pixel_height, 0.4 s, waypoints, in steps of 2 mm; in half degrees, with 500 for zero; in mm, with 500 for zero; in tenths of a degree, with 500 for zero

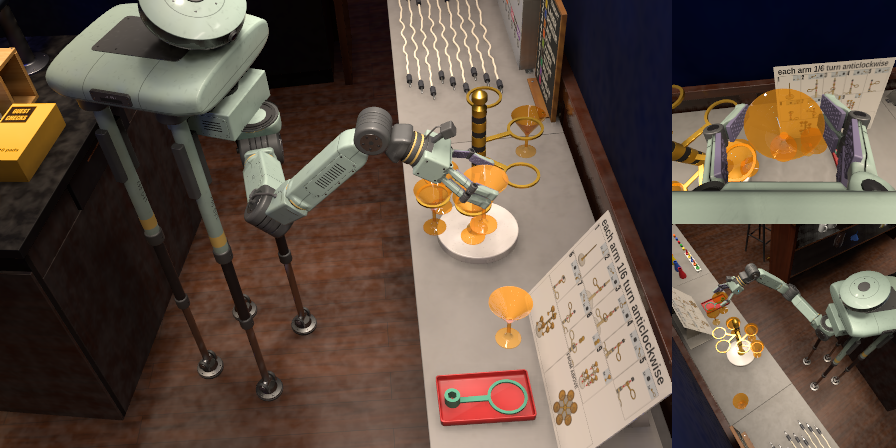R 174 974 1065, 85 51 -12, -14 0 -99, 88. Base. Camera 2209, -9 70 71, 99 12 0

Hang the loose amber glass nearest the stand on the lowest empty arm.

R512142632499500499498
